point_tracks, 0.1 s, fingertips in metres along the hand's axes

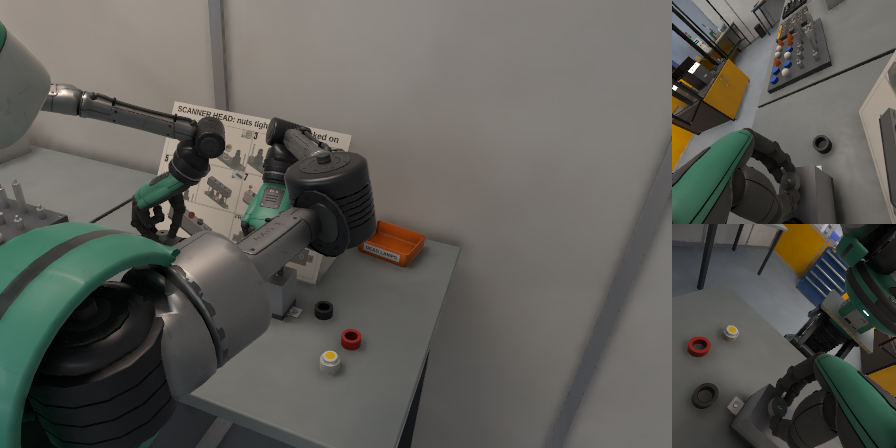R -102 69 870, -5 86 50, -24 48 -85, 16, tips 14 29 124, 25 61 126, 6 60 125, -10 43 56, -22 42 51. L -327 16 941, -5 87 49, 99 0 10, 16, tips 16 -31 124, 24 -63 126, 5 -60 125, -10 -43 56, -22 -42 51. Base. Camera 598, 5 -87 -50
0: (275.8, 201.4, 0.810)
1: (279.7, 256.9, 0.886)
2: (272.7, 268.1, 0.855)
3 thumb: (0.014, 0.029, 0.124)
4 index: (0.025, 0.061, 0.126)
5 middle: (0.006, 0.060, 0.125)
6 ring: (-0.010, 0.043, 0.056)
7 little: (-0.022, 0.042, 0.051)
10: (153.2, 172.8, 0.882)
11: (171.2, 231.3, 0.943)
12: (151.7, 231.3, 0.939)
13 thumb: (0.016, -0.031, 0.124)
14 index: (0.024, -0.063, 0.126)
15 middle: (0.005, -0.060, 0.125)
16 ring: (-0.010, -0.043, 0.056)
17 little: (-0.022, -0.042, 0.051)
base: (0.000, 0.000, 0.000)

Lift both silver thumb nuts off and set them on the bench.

0: (275.4, 200.8, 0.811)
1: (278.1, 258.6, 0.880)
2: (273.8, 265.4, 0.861)
3 thumb: (0.017, 0.043, 0.121)
4 index: (0.022, 0.049, 0.122)
5 middle: (0.006, 0.056, 0.124)
6 ring: (-0.011, 0.043, 0.056)
7 little: (-0.021, 0.041, 0.051)
10: (153.5, 172.6, 0.882)
11: (167.4, 231.1, 0.942)
12: (156.1, 231.2, 0.940)
13 thumb: (0.018, -0.050, 0.118)
14 index: (0.022, -0.048, 0.121)
15 middle: (0.005, -0.052, 0.121)
16 ring: (-0.010, -0.044, 0.055)
17 little: (-0.021, -0.042, 0.051)
